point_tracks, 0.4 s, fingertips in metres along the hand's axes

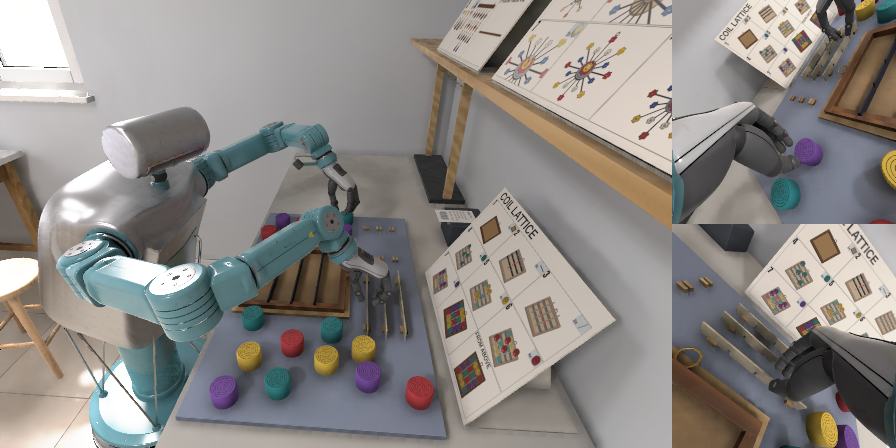R 73 165 824, -1 86 51, 100 4 -5, 16, tips 15 32 125, 21 62 125, 4 63 125. L 17 -44 1093, -2 86 50, -88 -26 40, 16, tips 15 -31 125, 21 -62 125, 4 -62 125. Base. Camera 616, 1 -86 -51
0: (370.6, 252.2, 0.763)
1: (359.4, 295.3, 0.825)
2: (375.3, 296.1, 0.823)
3 thumb: (0.015, 0.032, 0.125)
4 index: (0.021, 0.062, 0.125)
5 middle: (0.004, 0.063, 0.125)
10: (341.8, 170.9, 1.033)
11: (335.2, 206.8, 1.101)
12: (346.0, 209.7, 1.086)
13 thumb: (0.015, -0.031, 0.125)
14 index: (0.021, -0.062, 0.125)
15 middle: (0.004, -0.062, 0.125)
base: (0.000, 0.000, 0.000)

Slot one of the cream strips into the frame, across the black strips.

0: (370.4, 252.2, 0.762)
1: (359.2, 295.3, 0.824)
2: (375.3, 296.1, 0.822)
3 thumb: (0.015, 0.031, 0.125)
10: (346.5, 162.3, 1.092)
11: (340.8, 196.6, 1.162)
12: (350.5, 199.6, 1.145)
